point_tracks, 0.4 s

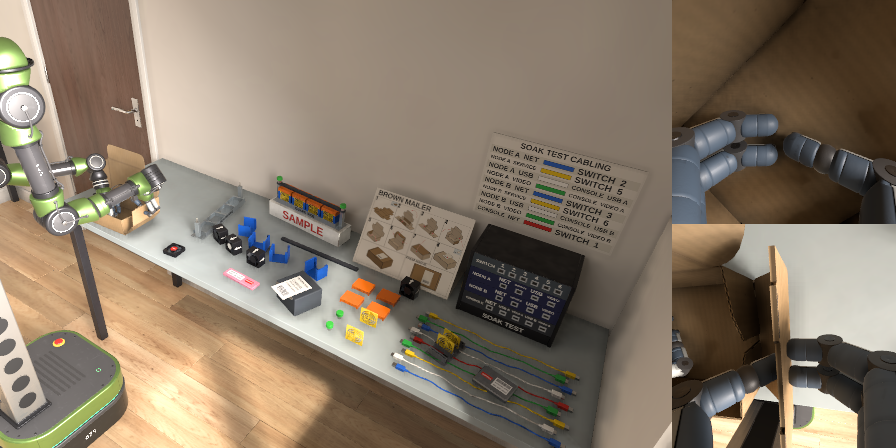R -753 -48 1937, -14 67 73, 88 42 -22, 0, tips 0 -7 128, 12 10 130, -12 9 129. L -924 -35 2060, 11 72 69, 27 64 -72, 3, tips 0 8 124, 12 -13 130, -12 -12 126. Base. Camera 1143, 7 -84 -54
0: (140.5, 188.9, 1.850)
1: (143.2, 209.8, 1.939)
2: (147.2, 211.9, 1.935)
3: (0.000, -0.007, 0.128)
4: (0.012, 0.010, 0.130)
5: (-0.012, 0.009, 0.129)
10: (103.8, 193.0, 1.978)
11: (116.0, 216.4, 2.052)
12: (116.2, 212.9, 2.069)
13: (0.000, 0.008, 0.124)
14: (0.012, -0.013, 0.130)
15: (-0.012, -0.012, 0.126)
base: (0.000, 0.000, 0.000)

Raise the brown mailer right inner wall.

0: (118.6, 181.1, 1.861)
1: (129.3, 201.2, 1.957)
2: (133.1, 202.7, 1.950)
3: (0.000, -0.002, 0.125)
4: (0.012, 0.007, 0.128)
5: (-0.012, 0.005, 0.128)
10: (103.5, 195.1, 1.982)
11: (115.6, 219.0, 2.053)
12: (115.9, 214.5, 2.075)
13: (0.000, 0.014, 0.129)
14: (0.012, -0.014, 0.130)
15: (-0.012, -0.013, 0.130)
